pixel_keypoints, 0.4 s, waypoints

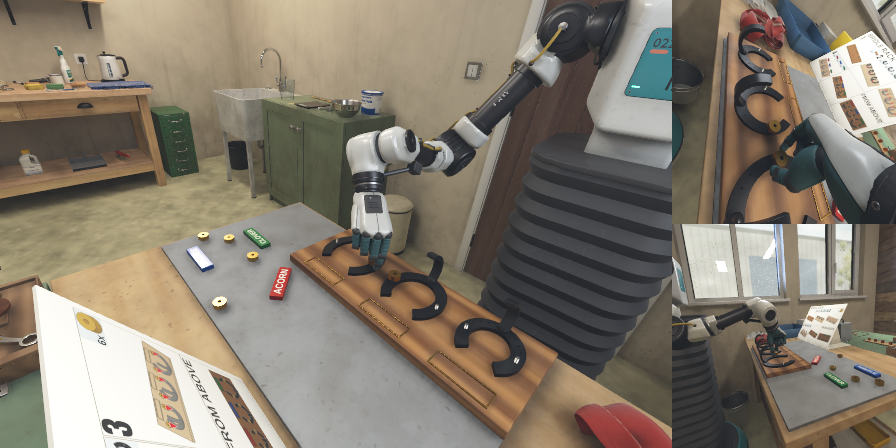R 80 72 668, -5 87 50, 11 50 -86, 15, tips 17 26 124, 15 66 126, 7 45 70, -10 41 61, -22 41 56. Base. Camera 447, 5 -87 -50

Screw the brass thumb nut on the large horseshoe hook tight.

R544474500536545493538556508t484509500i515492499m500500499r500500500l501500500
